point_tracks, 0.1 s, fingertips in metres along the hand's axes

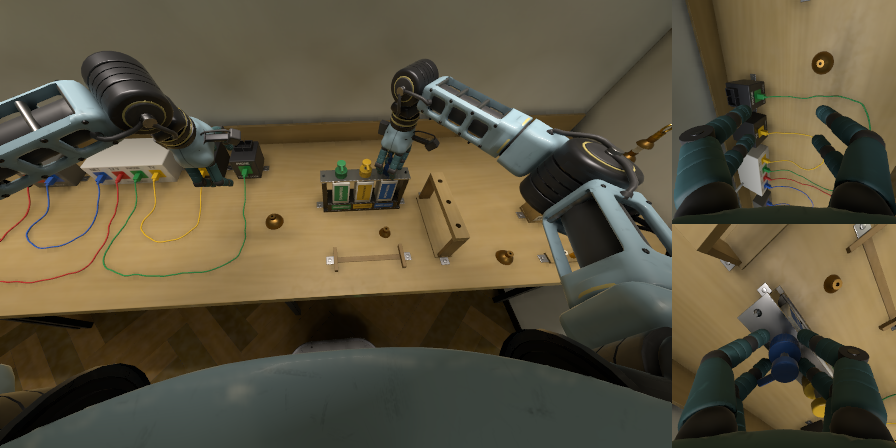R 151 -156 621, -1 53 85, -55 71 -44, 27, tips 19 -22 131, 19 22 131, -19 22 131, -19 -22 131. L -255 -132 493, -2 12 99, 5 99 -11, 66, tips 19 41 131, 19 -42 131, -19 -42 131, -19 41 131. Base. Camera 600, 0 -53 -85
0: (400.3, 128.4, 0.519)
1: (393.0, 161.8, 0.632)
2: (385.5, 172.0, 0.611)
3 thumb: (0.019, -0.022, 0.131)
4 index: (0.019, 0.022, 0.131)
5 middle: (-0.019, 0.022, 0.131)
6 ring: (-0.019, -0.022, 0.131)
10: (183.5, 135.9, 0.374)
11: (218.9, 182.3, 0.488)
12: (219.1, 144.6, 0.498)
13 thumb: (0.019, 0.041, 0.131)
14 index: (0.019, -0.042, 0.131)
15 middle: (-0.019, -0.042, 0.131)
16 ring: (-0.019, 0.041, 0.131)
base: (0.000, 0.000, 0.000)

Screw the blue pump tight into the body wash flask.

0: (400.0, 128.3, 0.519)
1: (388.0, 160.9, 0.633)
2: (390.5, 173.1, 0.608)
3 thumb: (0.018, -0.022, 0.131)
4 index: (0.019, 0.022, 0.130)
5 middle: (-0.019, 0.023, 0.131)
10: (183.4, 136.0, 0.374)
11: (218.9, 182.2, 0.488)
12: (219.1, 144.7, 0.498)
13 thumb: (0.019, 0.042, 0.132)
15 middle: (-0.019, -0.041, 0.131)
